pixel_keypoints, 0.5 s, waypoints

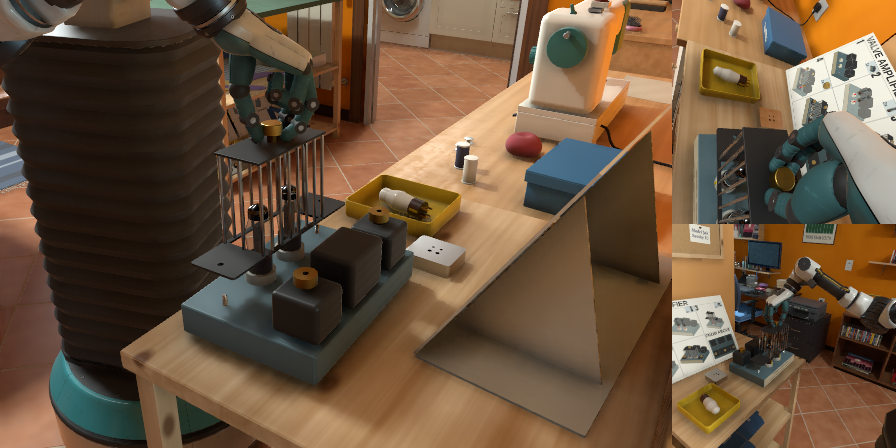R -72 -107 703, -3 88 48, 90 -18 39, 15, tips 15 31 124, 24 60 126, 6 62 125, -10 43 56, -22 42 51. Base. Camera 1239, 2 -88 -47

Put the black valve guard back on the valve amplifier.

R434233520427394523443390514t503519494i498488496m500491496r500499500l500500500 B500500500
